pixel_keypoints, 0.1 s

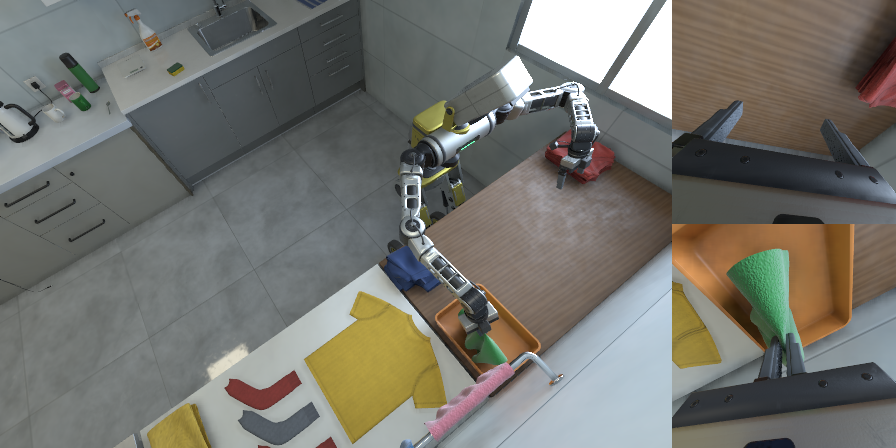R 493 361 1098, 41 64 65, 87 -48 -8, 8. L 933 -182 1294, 28 66 70, 82 -54 18, 109. Base. Camera 1345, -14 -50 -86

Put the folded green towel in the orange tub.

R642631512643657510648654512 B500500500
